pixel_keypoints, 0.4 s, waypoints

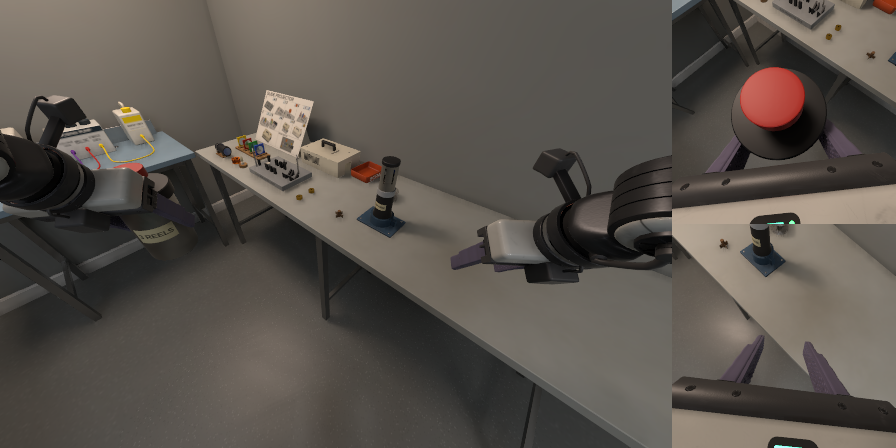R 260 72 408, 3 33 94, 100 5 -5, 66. L -329 -3 422, -8 24 97, 99 -10 11, 86. Base. Head 7 41. Camera 554, 0 -75 -66

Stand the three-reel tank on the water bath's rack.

R694536504617555502666559503 L269461500353491499299499501 B502500513
